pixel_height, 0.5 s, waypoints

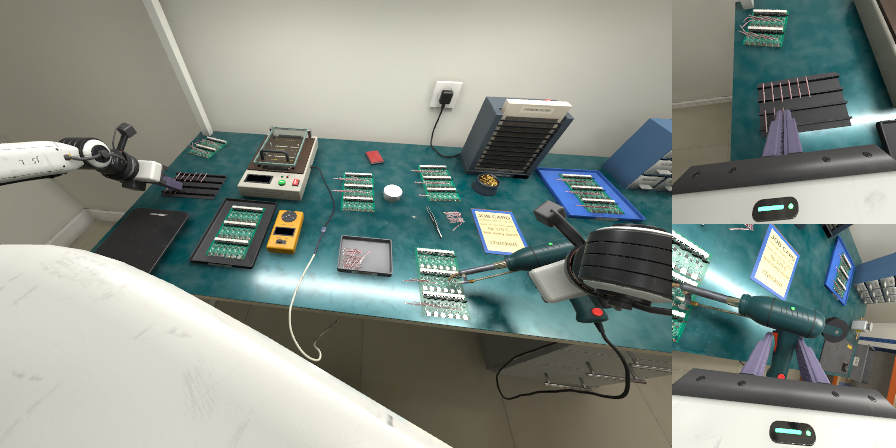R 422 400 211, 54 76 35, 80 -60 7, 43. L -491 494 569, 5 82 57, 100 1 -10, 2. Base. Head 27 50. Camera 519, 0 76 64, 100 0 0

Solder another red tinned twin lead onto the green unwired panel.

R567275120501501499494 L172184034500500499498 B500500500 E499500
